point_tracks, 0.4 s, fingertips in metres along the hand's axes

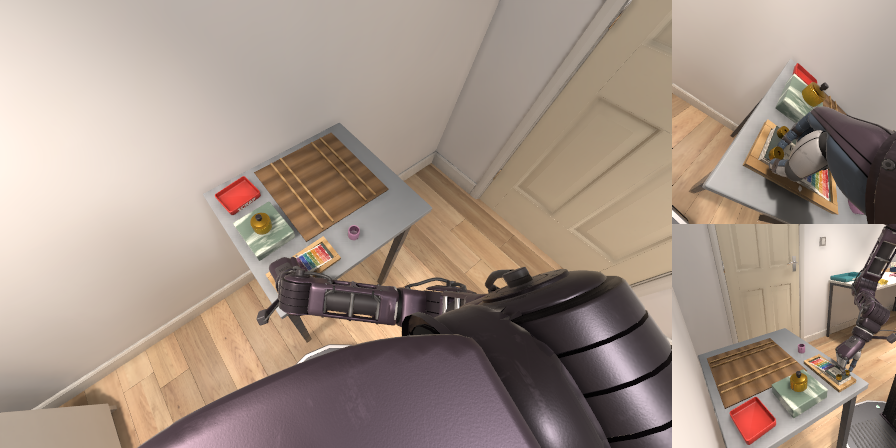R -128 145 702, 0 49 87, -51 -75 43, 8, tips 12 25 104, 13 53 106, 6 37 55, -8 35 49, -18 34 45. Base. Head -22 61. Camera 1507, 0 -49 -87
0: (274.3, 263.8, 0.598)
1: (285.9, 286.4, 0.696)
2: (281.0, 276.9, 0.708)
3 thumb: (0.012, 0.025, 0.104)
4 index: (0.013, 0.053, 0.106)
5 middle: (0.006, 0.037, 0.055)
6 ring: (-0.008, 0.035, 0.049)
7 little: (-0.018, 0.034, 0.045)
base: (0.000, 0.000, 0.000)
head: (-0.378, 1.056)

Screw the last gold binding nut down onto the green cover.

0: (274.5, 263.7, 0.596)
1: (286.5, 287.5, 0.693)
2: (280.6, 275.9, 0.708)
3 thumb: (0.012, 0.021, 0.104)
4 index: (0.013, 0.059, 0.105)
5 middle: (0.006, 0.037, 0.061)
6 ring: (-0.008, 0.035, 0.053)
7 little: (-0.018, 0.033, 0.049)
